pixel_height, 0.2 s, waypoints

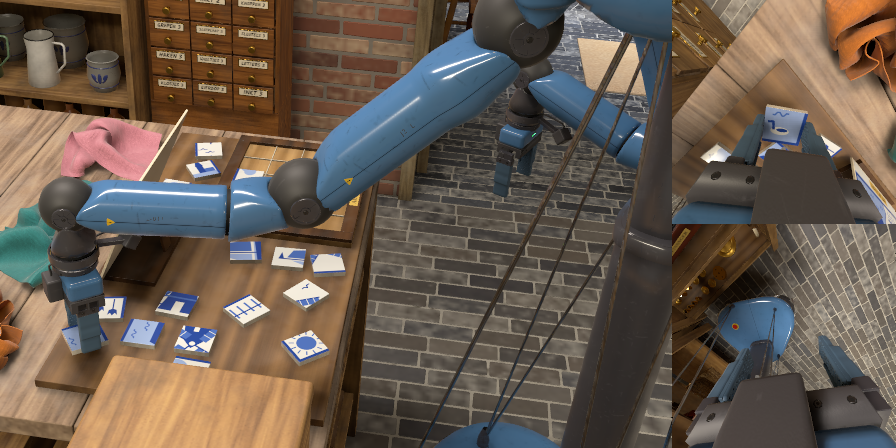R 393 922 1554, 0 100 0, 57 0 82, 94. L -329 919 1054, 0 100 0, -50 0 87, 54. Base. Camera 983, 3 56 83, 100 -5 0

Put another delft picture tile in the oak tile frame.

R512178061 L109318065500505500490 B500500500
